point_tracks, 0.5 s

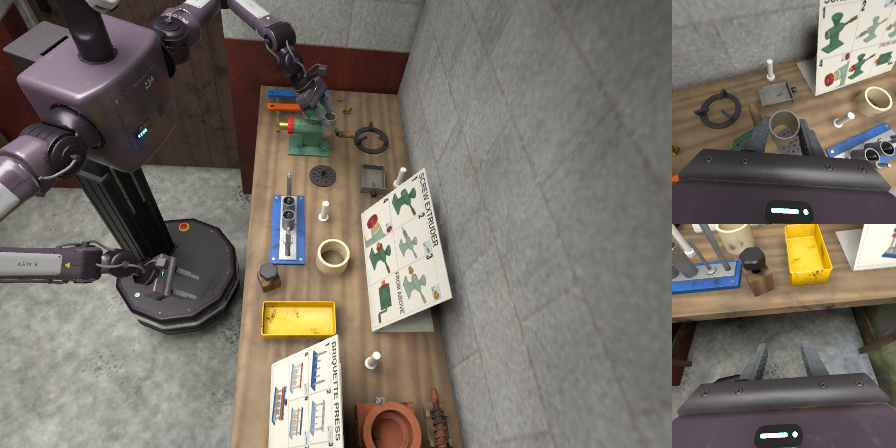R -401 178 1130, 62 40 68, 4 84 -54, 47. L -22 -344 1315, 56 65 51, -39 75 -54, 40. Base. Camera 1162, 12 -54 -83
0: (151.7, 273.3, 1.049)
1: (193.1, 275.8, 1.148)
2: (189.6, 298.1, 1.112)
10: (306.3, 86.8, 1.255)
11: (324.6, 122.9, 1.299)
12: (331.9, 111.7, 1.331)
base: (0.000, 0.000, 0.000)

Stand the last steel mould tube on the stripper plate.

0: (151.5, 273.3, 1.049)
1: (193.0, 275.9, 1.148)
2: (189.5, 298.1, 1.112)
10: (294.8, 110.1, 1.203)
11: (308.5, 149.5, 1.238)
12: (319.4, 141.3, 1.262)
